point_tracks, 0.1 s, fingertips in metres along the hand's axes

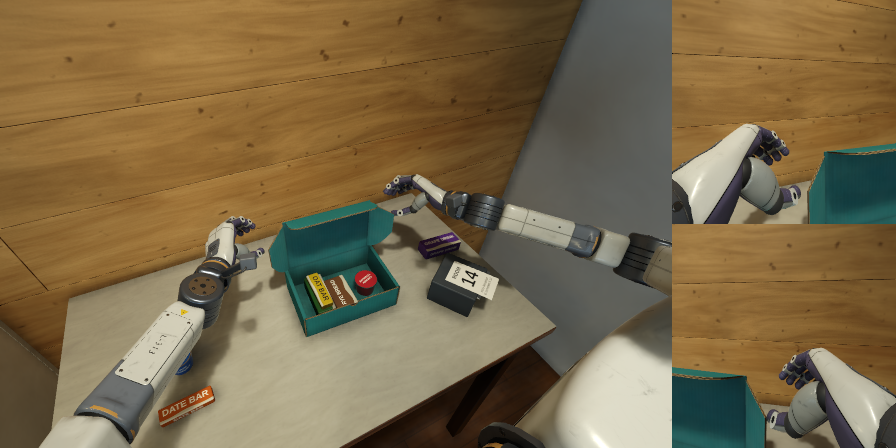R 145 -58 867, -76 35 54, -21 -93 30, 45, tips 15 17 124, 21 77 126, 4 77 125, -13 77 122, -28 79 109. L -184 34 756, 40 2 92, 45 87 -21, 45, tips 15 -17 124, 21 -77 125, 4 -77 125, -13 -77 122, -27 -79 109. Base. Camera 743, 0 -75 -66
0: (434.6, 181.0, 0.802)
1: (394.7, 212.1, 0.858)
2: (388.2, 189.0, 0.877)
3 thumb: (0.015, 0.017, 0.124)
4 index: (0.021, 0.077, 0.126)
5 middle: (0.004, 0.077, 0.125)
6 ring: (-0.013, 0.077, 0.122)
7 little: (-0.028, 0.079, 0.109)
10: (214.0, 239.5, 0.646)
11: (258.8, 251.0, 0.749)
12: (247.1, 225.6, 0.763)
13 thumb: (0.015, -0.017, 0.124)
14 index: (0.021, -0.077, 0.125)
15 middle: (0.004, -0.077, 0.125)
16 ring: (-0.013, -0.077, 0.122)
17 little: (-0.027, -0.079, 0.109)
base: (0.000, 0.000, 0.000)

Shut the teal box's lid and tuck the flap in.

0: (434.9, 181.0, 0.802)
1: (395.0, 212.1, 0.857)
2: (388.4, 189.0, 0.877)
4 index: (0.021, 0.076, 0.125)
7 little: (-0.028, 0.080, 0.109)
10: (216.7, 238.0, 0.655)
11: (261.1, 249.6, 0.758)
12: (249.5, 224.6, 0.772)
